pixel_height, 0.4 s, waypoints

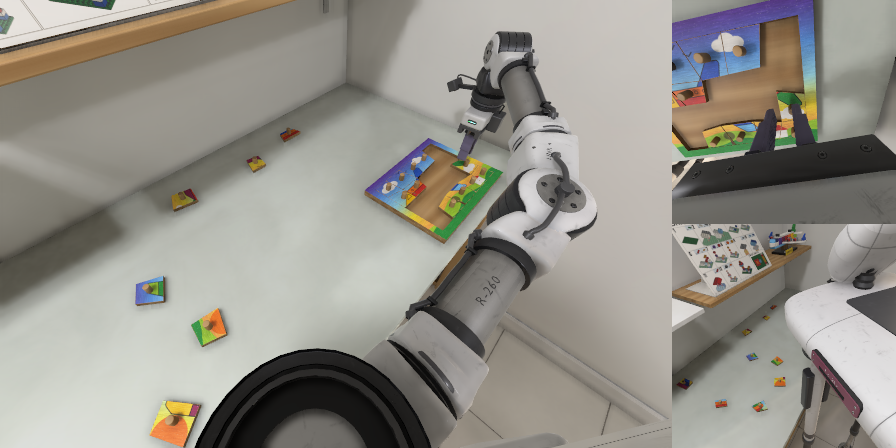R 317 445 592, 0 100 0, 63 0 78, 23. Base. Camera 506, 0 77 63, 100 0 0

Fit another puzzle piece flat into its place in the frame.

R402153072500516500500 B500500500
